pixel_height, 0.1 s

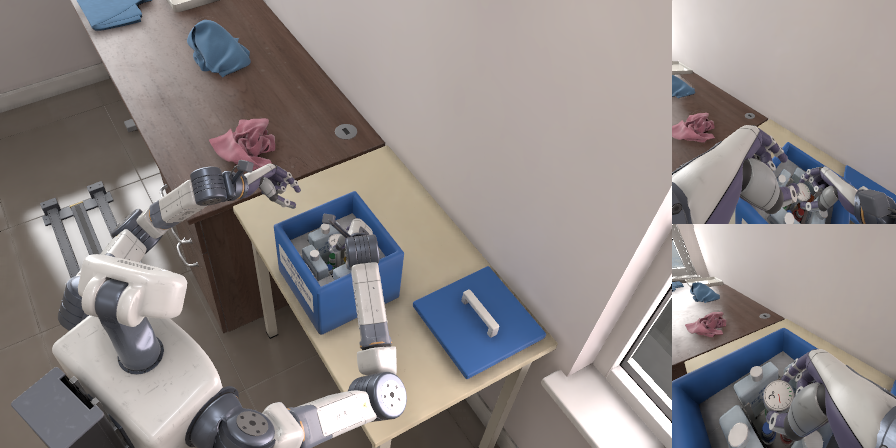R -2 1368 1075, -48 83 27, 51 1 86, 27, tips 16 18 124, 16 74 125, 6 45 62, -10 43 56, -22 42 51. L -110 1195 1078, 75 64 -14, -19 0 -98, 20, tips 15 -22 124, 15 -71 125, 6 -43 74, -10 -41 66, -21 -39 59. Base. Camera 1557, -1 77 64, 100 1 0

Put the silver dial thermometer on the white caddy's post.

R339243180500500500485t502517497i502483497m500499501r500500500l500500500 L292195362500500500499t501500500i500500500m500500500r500500499l500499499 B500500500
